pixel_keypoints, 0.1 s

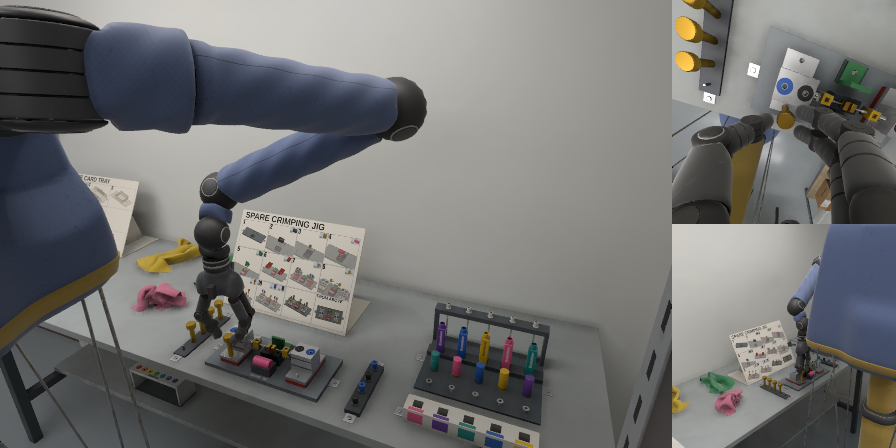R -267 264 1065, 3 93 38, 99 4 -17, 27, tips 0 -25 177, 15 24 178, -15 24 178. Base. Camera 1543, -3 -92 -38

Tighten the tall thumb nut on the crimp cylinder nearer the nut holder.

R384595499380663489402656509t500501499i500500500m500500500 B500500500
